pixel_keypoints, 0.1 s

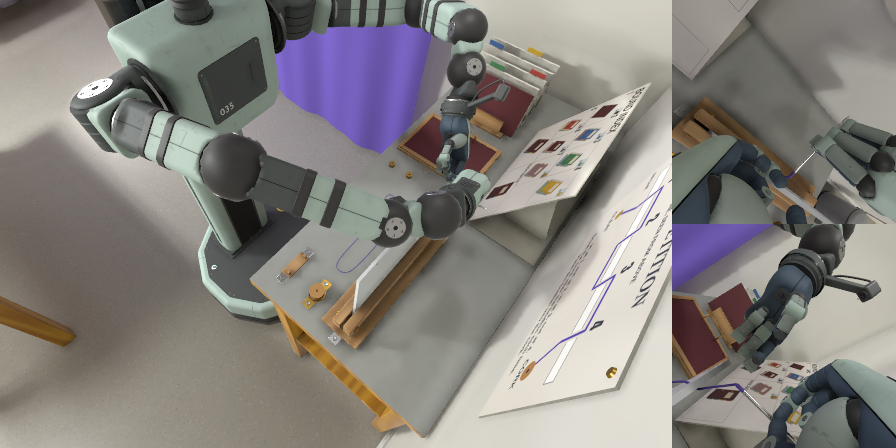R 245 -44 719, 34 32 89, 53 -84 10, 0, tips 14 32 90, 16 42 92, 5 37 54, -9 36 48. L 206 -92 723, -49 80 -35, -38 -56 -74, 10, tips 14 -23 91, 14 -56 92, 5 -37 62, -9 -34 55. Base. Camera 1620, 0 -51 -86

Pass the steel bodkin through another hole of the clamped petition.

R624401468631456464637443465t502512493i503488491m500501500r500501499 L637369490613428488616445487t500500499i500500500m500500500r500500500 B500500500
